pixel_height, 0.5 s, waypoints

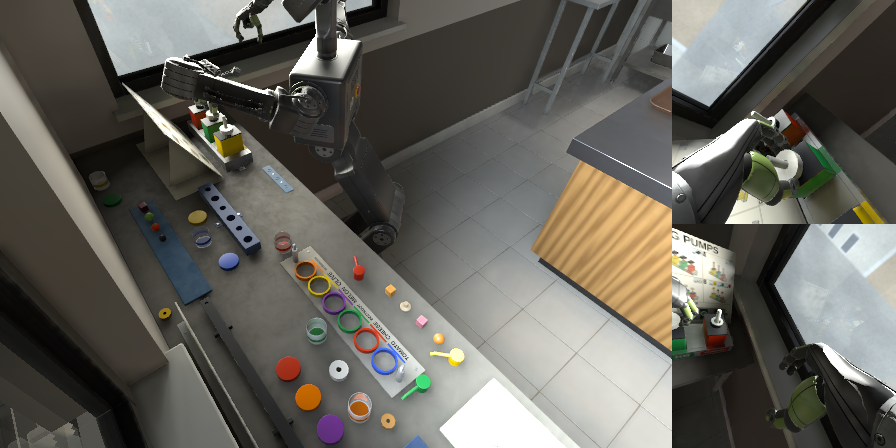R -324 649 1580, 1 100 -1, -97 1 23, 59, tips 15 10 124, 24 84 125, 6 84 125, -10 40 66, -22 40 59. L -451 814 1326, -2 100 -3, 52 -2 -85, 39, tips 14 -19 124, 24 -72 125, 6 -73 125, -10 -43 56, -22 -42 51. Base. Camera 962, 0 73 68, 100 -1 0

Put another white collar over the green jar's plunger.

R249038312500500500501t499499500i500500500r500500500l500500500 L212112145500572499485t502473493i498511498m500513496r500501500l501500501 B500500500
